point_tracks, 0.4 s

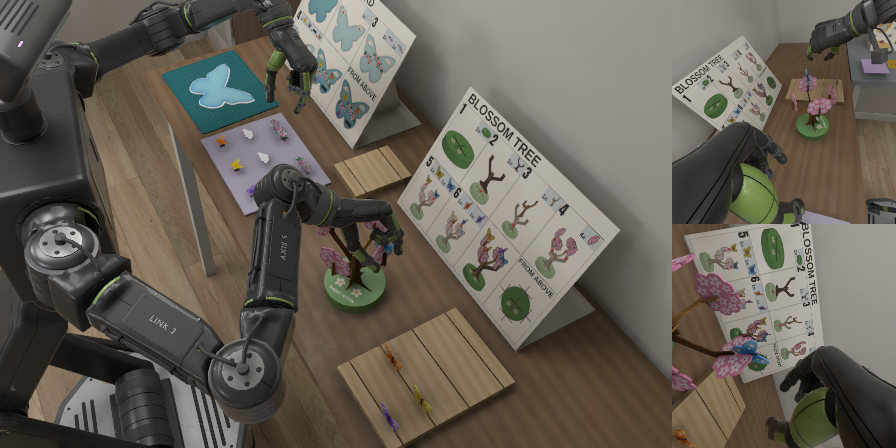R 82 53 1162, 47 83 30, 76 -55 34, 20, tips 15 23 124, 15 71 125, 6 44 74, -10 41 66, -22 38 60. L -100 -238 1376, -25 87 41, -86 -40 31, 29, tips 15 -17 124, 15 -77 126, 6 -43 74, -10 -40 66, -21 -39 59. Base. Camera 1144, 0 -65 -76
0: (351.1, 194.0, 1.125)
1: (375.8, 262.3, 1.155)
2: (393.6, 248.6, 1.168)
3: (0.015, 0.023, 0.124)
4: (0.015, 0.071, 0.125)
5: (0.006, 0.044, 0.074)
6: (-0.010, 0.041, 0.066)
7: (-0.022, 0.038, 0.060)
10: (298.1, 40.3, 1.327)
11: (273.3, 96.5, 1.384)
12: (294.3, 105.1, 1.369)
13: (0.015, -0.017, 0.124)
14: (0.015, -0.077, 0.126)
15: (0.006, -0.043, 0.074)
16: (-0.010, -0.040, 0.066)
17: (-0.021, -0.039, 0.059)
base: (0.000, 0.000, 0.000)

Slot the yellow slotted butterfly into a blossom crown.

0: (374.3, 249.0, 1.111)
1: (392.1, 318.0, 1.144)
2: (411.4, 305.8, 1.154)
3: (0.015, 0.023, 0.125)
4: (0.016, 0.071, 0.126)
5: (0.006, 0.044, 0.075)
7: (-0.021, 0.039, 0.060)
10: (298.5, 40.9, 1.328)
11: (273.5, 96.9, 1.385)
12: (294.6, 105.6, 1.370)
